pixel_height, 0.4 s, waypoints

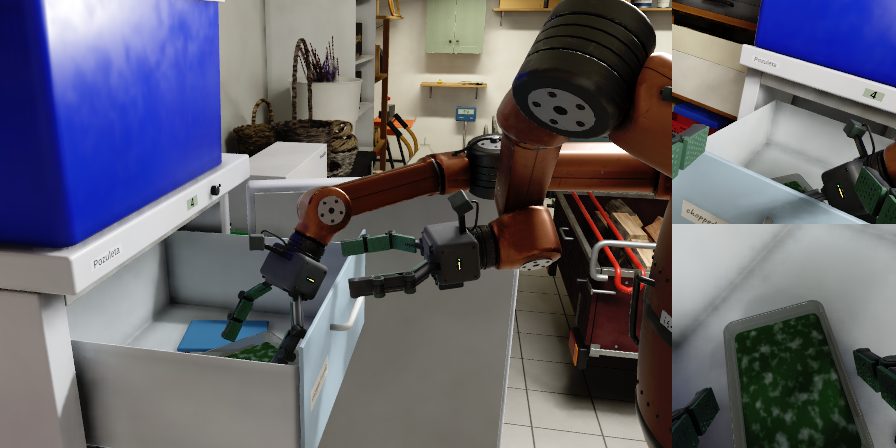R -139 509 873, -46 81 -36, -62 0 79, 130. L 14 328 805, -99 13 -6, -6 0 100, 138. Camera 573, 0 31 95, 100 0 0

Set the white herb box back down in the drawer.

R255303144500500500506 L344266244500500500500
